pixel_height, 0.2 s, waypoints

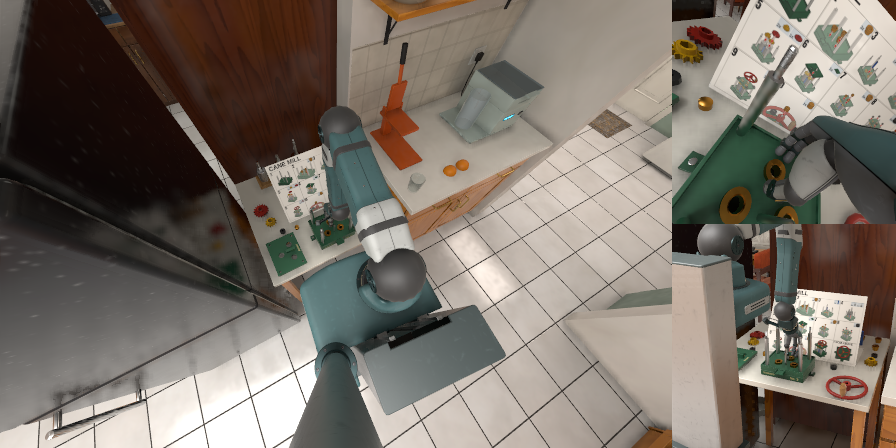R -31 947 483, -1 99 -16, -25 15 96, 37, tips 15 21 124, 24 73 126, 6 72 125. Base. Camera 1006, 0 90 44, 100 0 0

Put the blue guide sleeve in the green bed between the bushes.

R328217079500500499499t500500501i500500500m501500500 B499500500
